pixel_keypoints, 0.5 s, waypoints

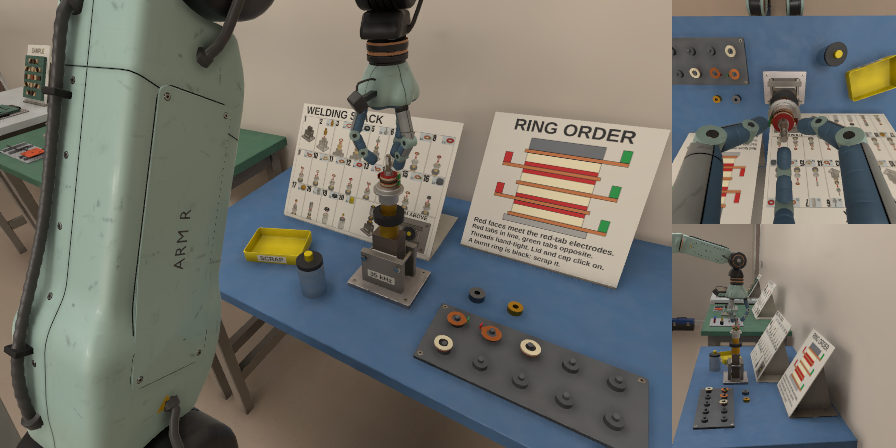R 88 -115 634, 9 83 56, -44 -47 76, 38, tips 0 -29 146, 22 13 146, -22 13 146. Base. Camera 559, -8 -82 -57

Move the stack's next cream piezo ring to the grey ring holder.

R550317528562432523541412527t500501500i502501501m498502501 B500500500
